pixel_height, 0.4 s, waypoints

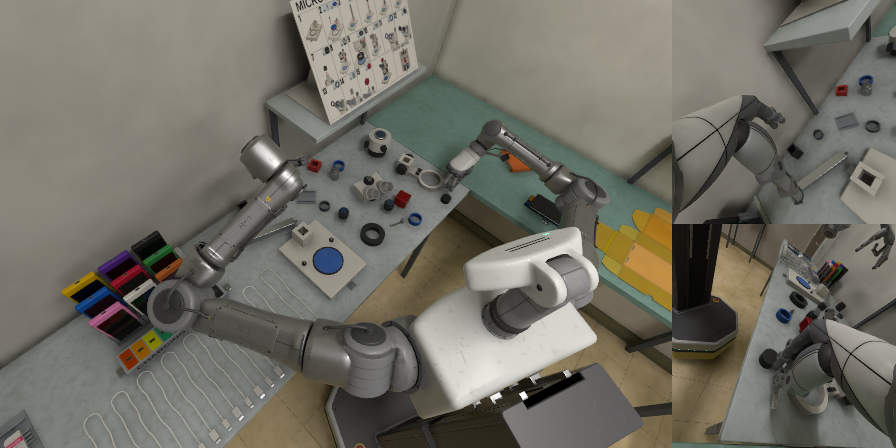R 500 950 821, -4 100 -3, -85 -5 -52, 4, tips 17 39 134, 26 60 135, 6 60 135, -11 44 65. L -139 714 601, 0 100 0, 37 0 -93, 104, tips 9 10 133, 26 -112 135, 7 -113 135, -11 -43 71. Base. Camera 995, 6 83 55, 100 -7 0

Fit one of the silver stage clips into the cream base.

R436190073500515496496t501510497i498494498m500495498r500501496 L266181281500500500500t500500500i500500500r500500500
